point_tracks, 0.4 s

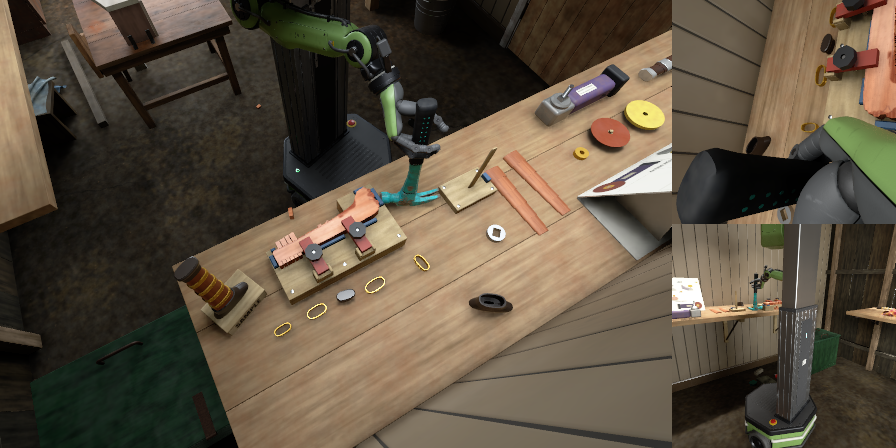R 198 -170 713, 93 37 2, -36 88 30, 25, tips 14 28 124, 24 64 125, 10 71 126, -10 38 63. Base. Camera 1623, -1 -43 -90
0: (379.4, 113.7, 0.711)
1: (441.1, 125.6, 0.706)
2: (430.9, 147.6, 0.720)
3: (0.014, 0.028, 0.124)
4: (0.024, 0.064, 0.125)
5: (0.010, 0.071, 0.126)
6: (-0.010, 0.038, 0.063)
base: (0.000, 0.000, 0.000)

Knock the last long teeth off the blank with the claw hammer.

0: (379.2, 115.2, 0.712)
1: (439.3, 130.1, 0.709)
2: (432.5, 145.1, 0.718)
4: (0.021, 0.062, 0.125)
5: (0.005, 0.042, 0.115)
6: (-0.013, 0.048, 0.075)
